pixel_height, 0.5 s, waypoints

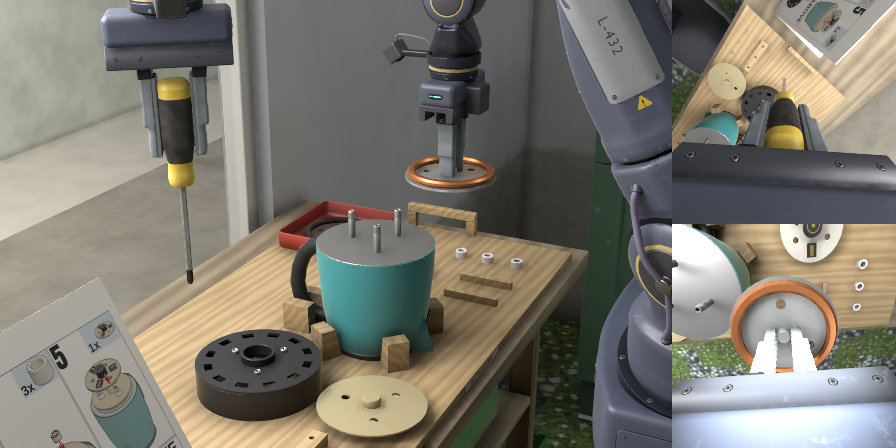R 145 431 1264, 0 100 0, 48 0 87, 15. L -151 274 885, 1 100 -1, -99 1 -11, 29. Base. Camera 652, -1 38 93, 100 2 0

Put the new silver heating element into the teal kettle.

R388190215500501501494 L177140379500500500471 B500500500
